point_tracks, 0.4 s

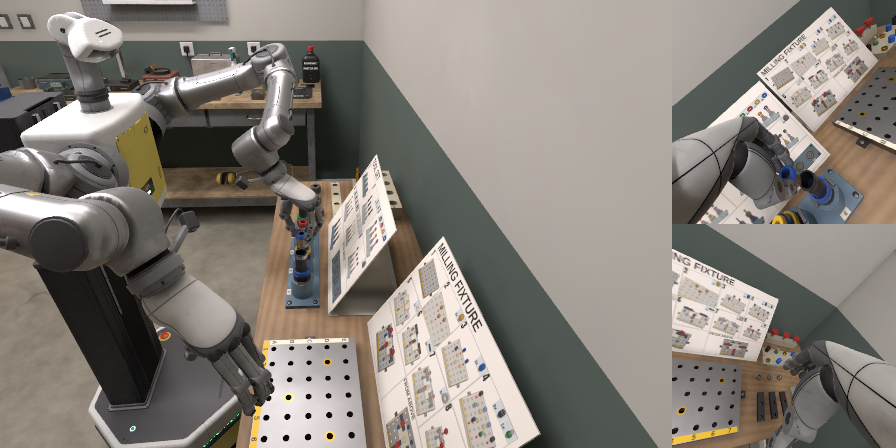R -145 193 511, -1 84 55, 86 28 -42, 104, tips 9 -10 133, 25 112 135, 7 113 135, -11 113 131. L -86 22 948, 0 84 55, -98 -12 18, 17, tips 16 -33 134, 25 -66 136, 7 -68 135, -11 -60 132. Base. Camera 735, 0 -84 -55
0: (210.7, 302.3, 0.445)
1: (193.6, 347.8, 0.537)
2: (262.3, 389.1, 0.484)
3: (0.009, -0.010, 0.133)
4: (0.025, 0.112, 0.135)
5: (0.007, 0.113, 0.135)
6: (-0.011, 0.113, 0.131)
10: (297.8, 189.1, 0.882)
11: (293.0, 231.0, 0.952)
12: (307.4, 232.9, 0.945)
13: (0.016, -0.033, 0.134)
14: (0.025, -0.066, 0.136)
15: (0.007, -0.068, 0.135)
16: (-0.011, -0.060, 0.132)
base: (0.000, 0.000, 0.000)

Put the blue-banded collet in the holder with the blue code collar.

0: (211.0, 301.5, 0.445)
1: (193.8, 347.0, 0.537)
2: (262.6, 388.2, 0.485)
10: (296.2, 193.1, 0.876)
11: (294.6, 235.5, 0.944)
12: (303.2, 236.7, 0.939)
13: (0.016, -0.045, 0.132)
14: (0.024, -0.060, 0.133)
15: (0.007, -0.063, 0.134)
